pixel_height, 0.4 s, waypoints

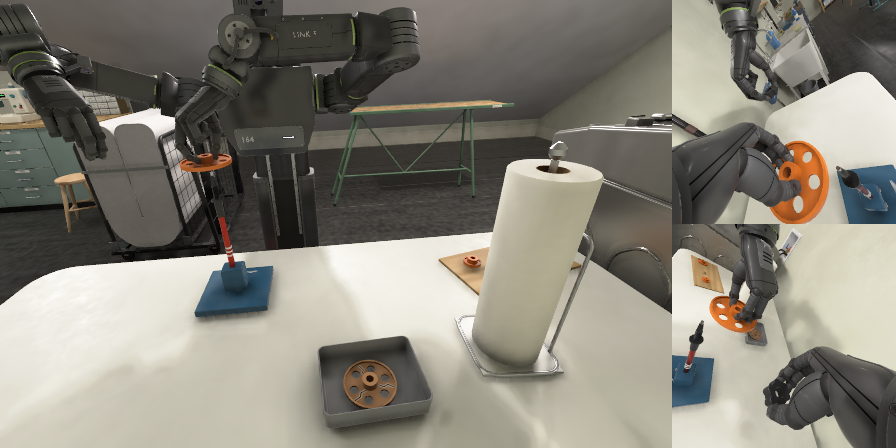R -406 107 504, 0 100 0, 81 0 -59, 19, tips 13 23 105, 20 56 106, 5 53 105, -9 36 47, -18 35 43. L -246 133 560, 1 100 1, 83 -1 56, 19, tips 13 -23 104, 20 -54 105, 5 -54 105, -9 -35 47, -18 -35 43. Base. Camera 487, -2 45 89, 100 4 0

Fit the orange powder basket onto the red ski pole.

R091151381500500500485t502510498i498491497m500499499r500499500l500500500 L205156342499502500485t501485496i499507498m500507497r500500500l500501500 B500500500
